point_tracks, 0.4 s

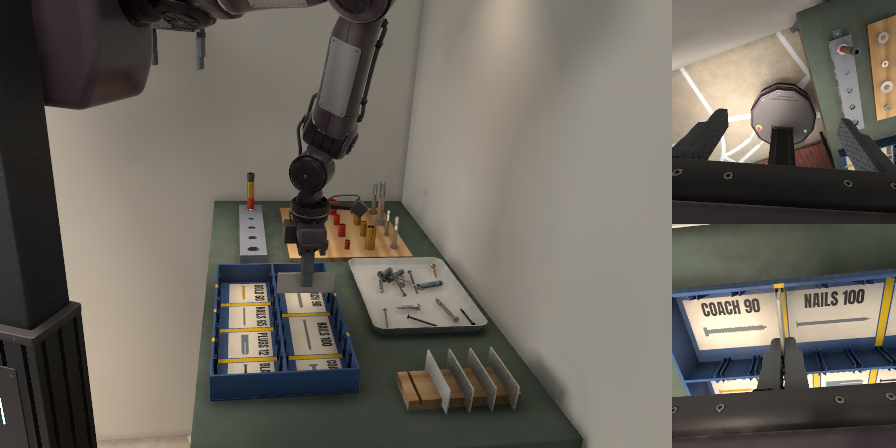R -55 101 1050, -7 92 38, 16 38 -91, 2. L -380 -387 1361, -6 93 37, 97 15 -20, 110. Base. Camera 571, 6 -93 -37
0: (308.8, 217.4, 1.005)
1: (304.8, 275.0, 1.059)
2: (306.1, 280.5, 1.040)
10: (173.9, 7.5, 1.316)
11: (201.0, 63.5, 1.348)
12: (151.5, 58.6, 1.374)
base: (0.000, 0.000, 0.000)

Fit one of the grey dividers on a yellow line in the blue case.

0: (309.1, 220.9, 1.009)
1: (305.1, 278.4, 1.063)
2: (306.3, 283.5, 1.045)
10: (174.1, 7.7, 1.317)
11: (201.2, 63.6, 1.349)
12: (151.7, 58.8, 1.375)
